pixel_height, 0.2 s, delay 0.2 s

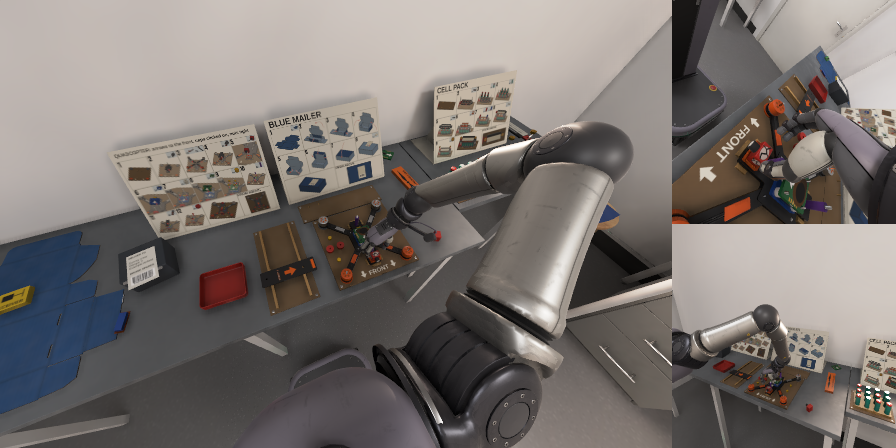R 119 597 321, 0 100 0, -93 1 -36, 42, tips 13 12 104, 20 67 105, 5 67 105, -9 34 55. Base. Head -22 55. Camera 665, 0 82 57, 100 0 0

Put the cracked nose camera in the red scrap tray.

R374254037500500500490t500506500i500494500m500494500r500500500 B500500500
